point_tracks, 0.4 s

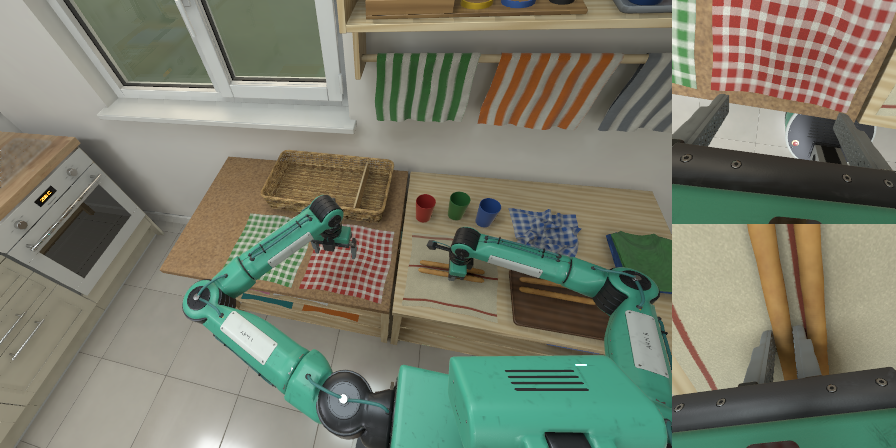R 404 175 1084, 11 58 81, 25 -80 54, 20. L -2 89 995, 11 58 80, 97 12 -22, 110. Base. Camera 1038, -11 -58 -80
0: (458.3, 256.2, 0.987)
1: (450.7, 278.3, 1.073)
2: (451.2, 268.2, 1.094)
10: (329.7, 229.7, 0.899)
11: (354.4, 253.8, 0.981)
12: (315.1, 248.1, 1.010)
base: (0.000, 0.000, 0.000)

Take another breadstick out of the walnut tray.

0: (458.7, 256.6, 0.988)
1: (451.0, 278.3, 1.075)
2: (451.5, 268.8, 1.095)
10: (329.7, 229.7, 0.899)
11: (354.3, 253.8, 0.981)
12: (315.0, 248.1, 1.010)
